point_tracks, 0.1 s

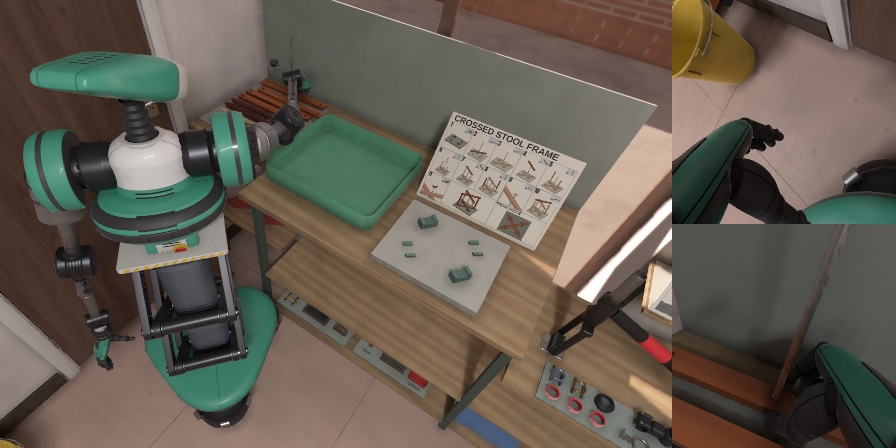R -183 -577 1761, -32 35 88, 55 -69 47, 15, tips 15 23 125, 15 63 125, 6 44 73, -10 40 65, -21 39 59. L -820 481 1525, 38 46 80, 68 -73 9, 96, tips 15 12 123, 21 -106 124, 4 -106 125, -13 -107 122, -28 -104 102. Base. Camera 1829, 6 -66 -75
0: (299.9, 73.3, 1.655)
1: (290.9, 93.9, 1.753)
2: (295.7, 89.7, 1.769)
3: (0.015, 0.023, 0.125)
4: (0.015, 0.063, 0.125)
5: (0.006, 0.044, 0.073)
6: (-0.010, 0.040, 0.065)
7: (-0.021, 0.039, 0.059)
10: (92.1, 342.2, 1.429)
11: (130.6, 337.8, 1.530)
12: (108.3, 360.8, 1.519)
13: (0.015, 0.012, 0.123)
14: (0.021, -0.106, 0.124)
15: (0.004, -0.106, 0.125)
16: (-0.013, -0.107, 0.122)
17: (-0.028, -0.104, 0.102)
base: (0.000, 0.000, 0.000)

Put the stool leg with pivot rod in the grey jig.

0: (299.9, 72.9, 1.654)
1: (292.0, 92.6, 1.755)
2: (294.7, 90.2, 1.765)
3: (0.019, 0.062, 0.109)
4: (0.022, 0.029, 0.109)
5: (0.006, 0.044, 0.070)
6: (-0.010, 0.040, 0.062)
7: (-0.020, 0.040, 0.056)
10: (92.1, 342.1, 1.429)
11: (130.5, 337.7, 1.530)
12: (108.2, 360.8, 1.519)
